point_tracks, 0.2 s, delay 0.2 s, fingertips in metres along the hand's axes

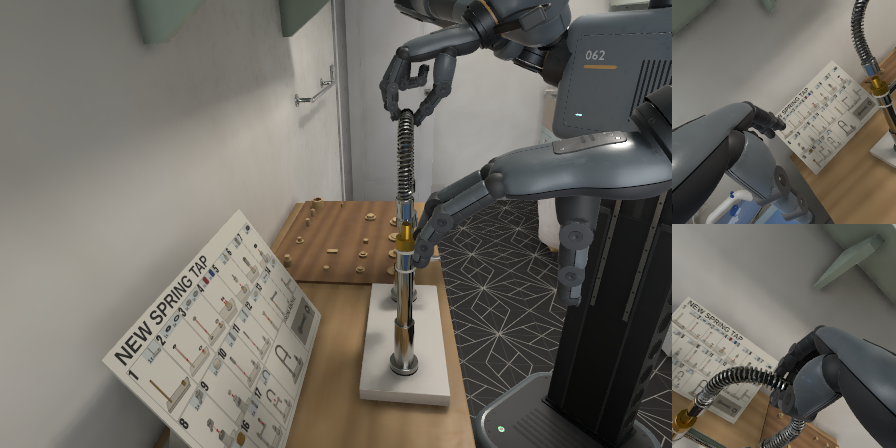R 106 -166 598, -24 85 47, -96 -29 4, 15, tips 17 31 123, 25 62 125, 6 62 124, -13 42 56. L 138 33 343, -18 84 51, 90 35 -26, 96, tips 17 13 122, 29 -106 123, 6 -107 125, -18 -107 121. Base. Camera 570, -6 -90 -42
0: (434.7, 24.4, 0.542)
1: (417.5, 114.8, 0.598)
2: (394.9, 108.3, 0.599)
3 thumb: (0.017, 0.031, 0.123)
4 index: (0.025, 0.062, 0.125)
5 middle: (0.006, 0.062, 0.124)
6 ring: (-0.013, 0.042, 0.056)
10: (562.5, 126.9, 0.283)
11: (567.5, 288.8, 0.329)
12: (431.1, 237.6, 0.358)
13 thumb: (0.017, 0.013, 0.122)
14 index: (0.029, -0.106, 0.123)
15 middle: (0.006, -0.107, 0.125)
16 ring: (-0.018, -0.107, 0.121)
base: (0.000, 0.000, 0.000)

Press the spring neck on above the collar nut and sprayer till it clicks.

0: (437.4, 28.0, 0.541)
1: (415.4, 117.1, 0.596)
2: (402.1, 113.3, 0.597)
3 thumb: (0.021, 0.064, 0.107)
4 index: (0.023, 0.044, 0.117)
5 middle: (0.006, 0.044, 0.115)
10: (560.8, 125.9, 0.284)
11: (566.2, 287.3, 0.330)
12: (430.4, 236.4, 0.360)
base: (0.000, 0.000, -0.001)
